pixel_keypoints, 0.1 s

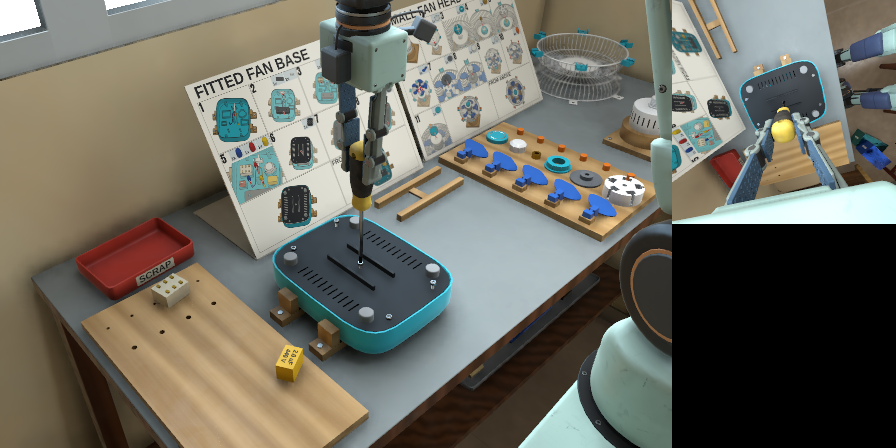R 33 -83 859, 1 80 60, 62 46 -63, 31. Base. Camera 1469, -1 -81 -59

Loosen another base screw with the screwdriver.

R526280502510401491539410513 B500500500
